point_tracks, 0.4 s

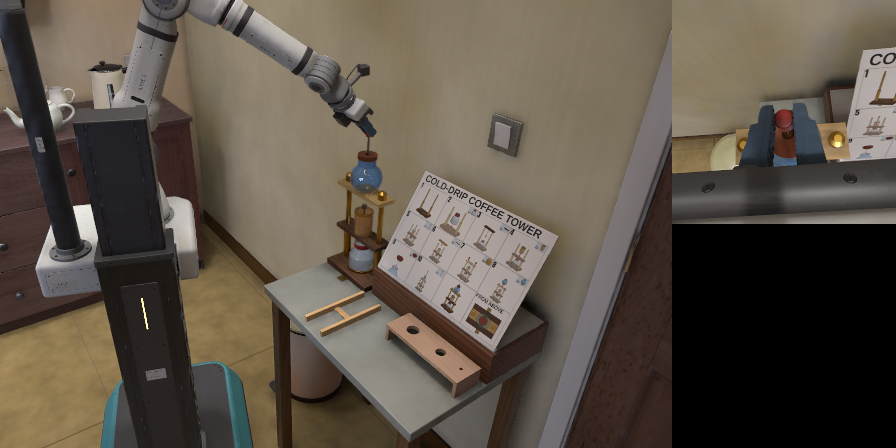R 86 -247 1412, 53 46 72, 58 42 -70, 15. Base. Camera 929, 3 -87 -49
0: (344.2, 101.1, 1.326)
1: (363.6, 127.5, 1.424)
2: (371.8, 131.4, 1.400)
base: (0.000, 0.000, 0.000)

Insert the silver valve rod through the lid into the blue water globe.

0: (343.6, 117.8, 1.347)
1: (363.3, 143.0, 1.443)
2: (370.2, 146.4, 1.423)
